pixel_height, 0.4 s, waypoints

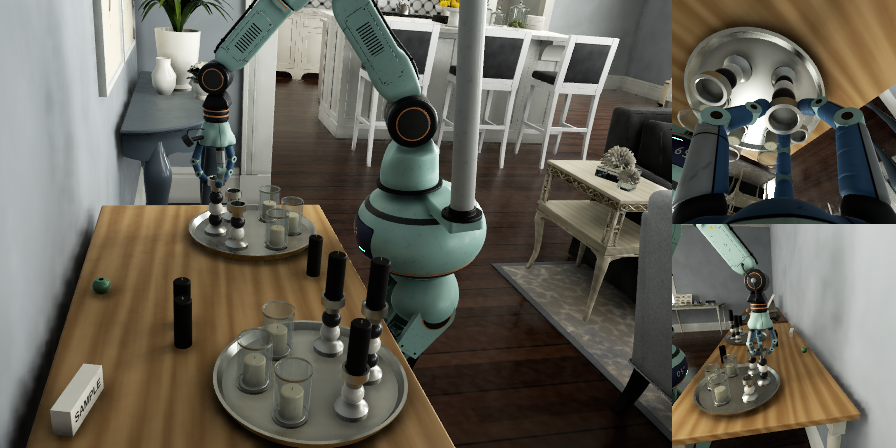R -255 498 1401, 1 100 1, -41 0 91, 37, tips 0 -26 146, 23 13 146, -23 13 146. Base. Camera 650, 4 39 92, 100 -9 0

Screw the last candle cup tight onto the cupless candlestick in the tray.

R215178151500595500485t500515494i481488490m518489492 B500500500
